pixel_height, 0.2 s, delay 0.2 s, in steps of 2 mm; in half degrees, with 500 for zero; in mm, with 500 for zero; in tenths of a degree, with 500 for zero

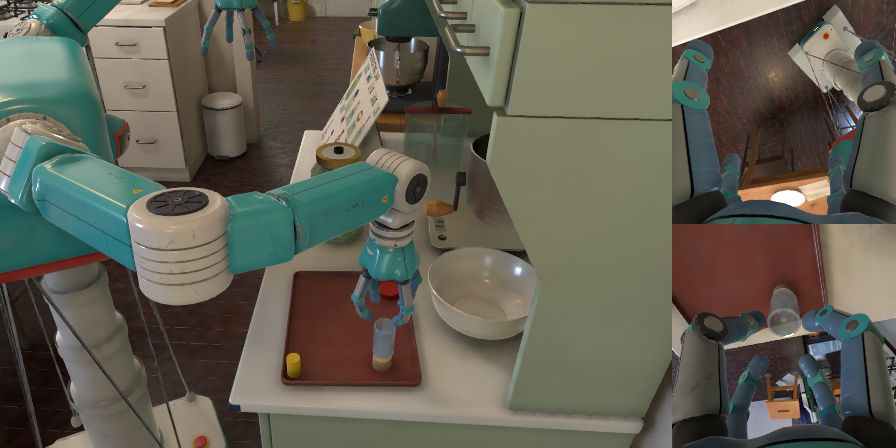R 77 543 613, 0 100 -1, 48 -1 -88, 43, tips 0 -28 123, 28 0 123, 0 28 123, -29 0 123. L -199 299 1140, 0 100 0, 43 0 -90, 126, tips 0 73 123, 73 0 123, 0 -73 123, -73 0 123. Base. Camera 1530, 0 54 84, 100 0 0

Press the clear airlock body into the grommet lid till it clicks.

R384316484t500500499m500500500r500500500 L238045615 B500500500
